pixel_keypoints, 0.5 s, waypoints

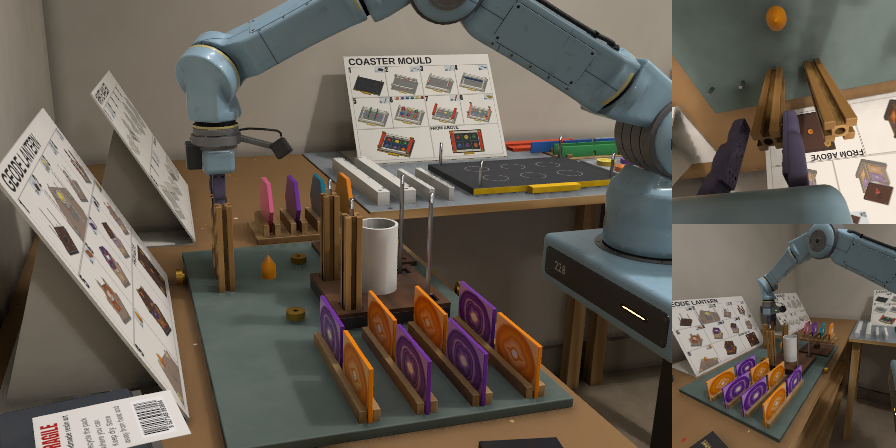R -167 -25 1059, 0 96 29, 26 28 -92, 34. Base. Camera 406, 0 -96 -29

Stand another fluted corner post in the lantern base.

R379348500382470485384475515 B500500500
